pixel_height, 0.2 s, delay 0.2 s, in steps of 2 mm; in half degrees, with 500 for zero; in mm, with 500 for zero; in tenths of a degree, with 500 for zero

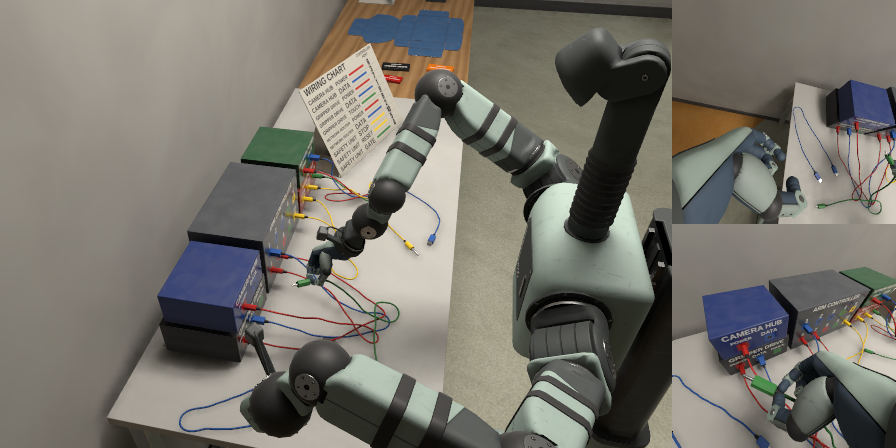R -60 864 825, -40 76 -51, -39 36 85, 0, tips 14 30 91, 16 44 92, 6 38 53, -8 37 47. L -89 716 483, 30 52 80, 70 -69 19, 15, tips 14 -20 90, 14 -58 92, 5 -36 63, -8 -34 55. Base. Camera 1867, -1 65 76, 100 1 0

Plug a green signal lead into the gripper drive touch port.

R298282480491533499501t501505498i501495497m500500500r500500500 L279383576500500500499t500500500m500500500r499500500 B500500500
